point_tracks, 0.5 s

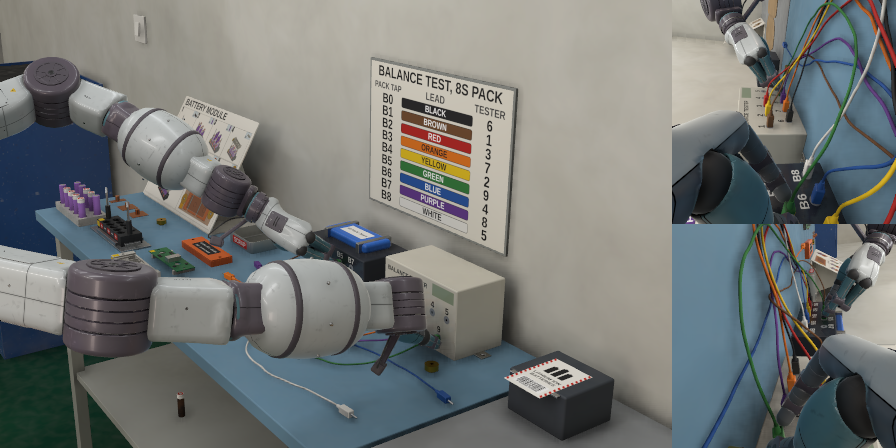R 161 201 1641, 63 43 64, -55 -33 76, 5, tips 23 40 153, 24 76 155, 9 56 79. L -17 75 1882, 68 46 56, -55 -18 81, 4, tips 20 -41 153, 24 -76 155, 9 -56 79. Base. Camera 763, 0 -95 -32
0: (385.0, 310.8, 1.564)
1: (429.5, 338.6, 1.632)
2: (420.7, 332.7, 1.651)
3: (0.023, 0.040, 0.153)
4: (0.024, 0.076, 0.155)
5: (0.009, 0.056, 0.079)
10: (285.1, 232.8, 1.814)
11: (323.7, 258.3, 1.892)
12: (330.1, 260.8, 1.872)
13: (0.020, -0.041, 0.153)
14: (0.024, -0.076, 0.155)
15: (0.009, -0.056, 0.079)
base: (0.000, 0.000, 0.000)

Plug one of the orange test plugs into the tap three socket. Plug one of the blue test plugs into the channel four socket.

0: (373.4, 298.0, 1.533)
1: (420.8, 328.4, 1.596)
2: (412.7, 322.2, 1.615)
5: (0.009, 0.053, 0.090)
10: (266.6, 220.3, 1.796)
11: (304.6, 245.8, 1.878)
12: (311.7, 248.1, 1.858)
13: (0.021, -0.040, 0.154)
15: (0.008, -0.055, 0.091)
